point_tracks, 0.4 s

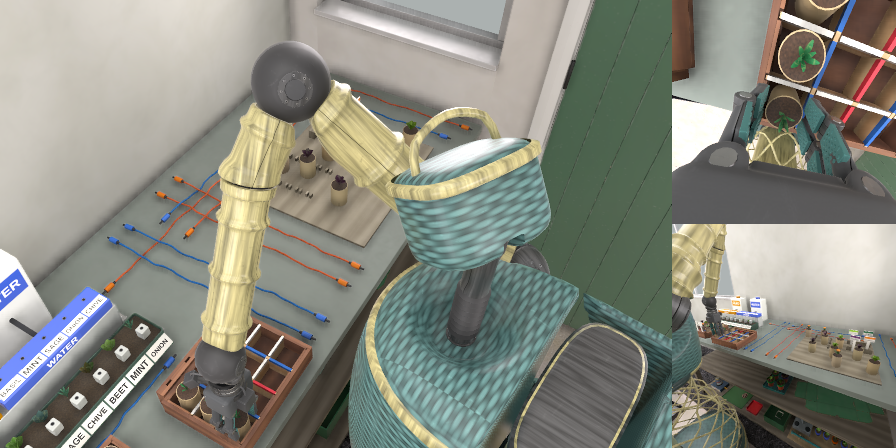R -198 383 1243, 0 67 74, 49 -65 58, 49. Base. Camera 2060, 1 -67 -75
0: (227.7, 387.1, 1.154)
1: (224.8, 430.4, 1.223)
2: (245.1, 401.6, 1.263)
base: (0.000, 0.000, 0.000)

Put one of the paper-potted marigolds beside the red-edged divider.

0: (225.1, 374.2, 1.125)
1: (222.3, 419.2, 1.194)
2: (243.1, 390.1, 1.235)
